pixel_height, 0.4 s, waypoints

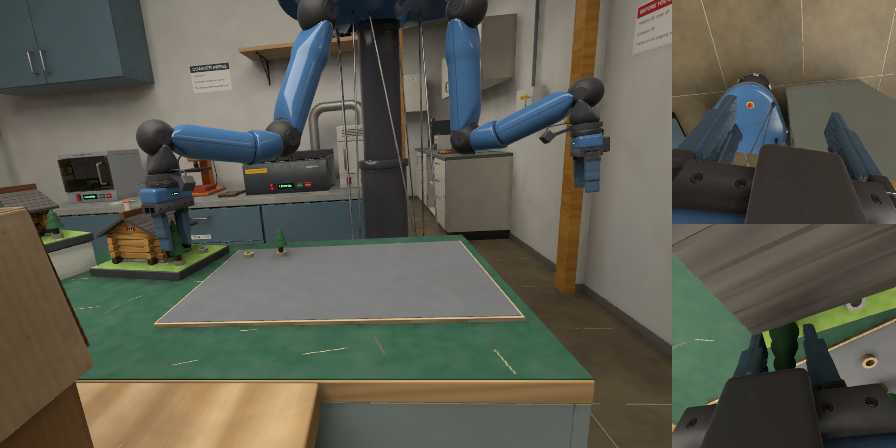R -369 196 757, 0 100 0, 44 0 90, 39. L 623 161 901, 6 100 -6, -36 -4 -93, 94. Base. Camera 271, -2 23 97, 100 7 0

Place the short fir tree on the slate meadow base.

R183230099500497500500 L585184110 B500500500
